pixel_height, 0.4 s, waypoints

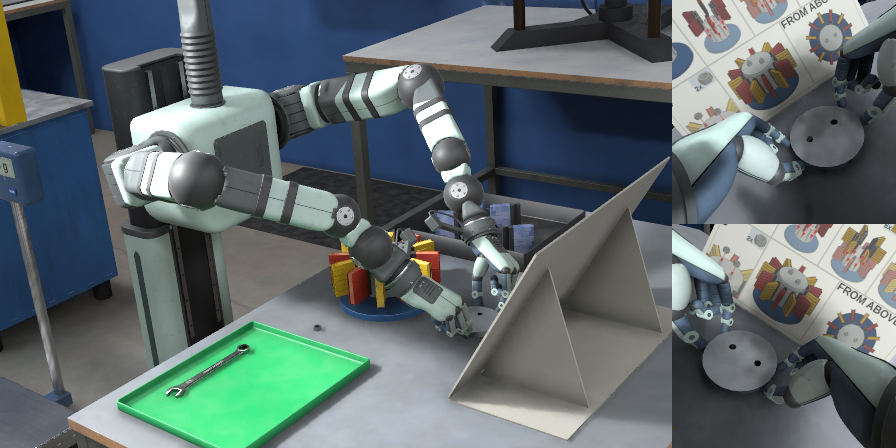R 123 771 1428, 26 93 28, 76 -2 -65, 14, tips 12 21 105, 13 58 105, 5 37 62, -8 28 56. L 190 771 1507, -25 93 -28, -75 0 66, 15, tips 13 -20 104, 12 -58 105, 5 -37 63, -8 -28 56. Base. Camera 784, -3 37 93, 100 9 0

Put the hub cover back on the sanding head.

R457328011500500500499t500500500i500500500m500500500r500500500 L486307011500500500501t500500500i500500500m499500500r500500500 B500500500
